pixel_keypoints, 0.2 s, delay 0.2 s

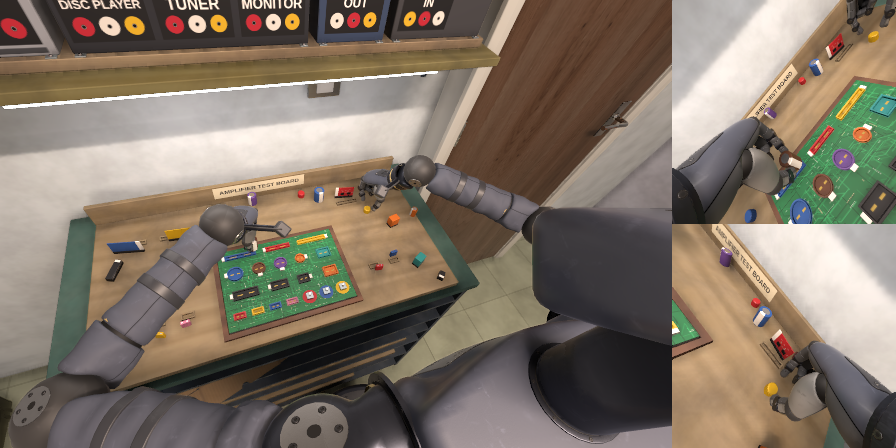R 95 -65 936, -11 61 78, -64 -64 42, 17, tips 15 24 125, 15 69 126, 6 44 74, -10 40 66, -21 39 60. L -205 40 769, -11 61 78, 1 79 -61, 10, tips 15 -29 124, 15 -65 125, 7 -44 66, -10 -42 59, -21 -41 53. Camera 739, 11 -61 -78

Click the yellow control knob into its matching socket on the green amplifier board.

R540420500535471502528461498t500500500i500500500m500500500r500500500l500500500 L413492478417544485419534477t500495499i500505499m500500501r500500500l500500500
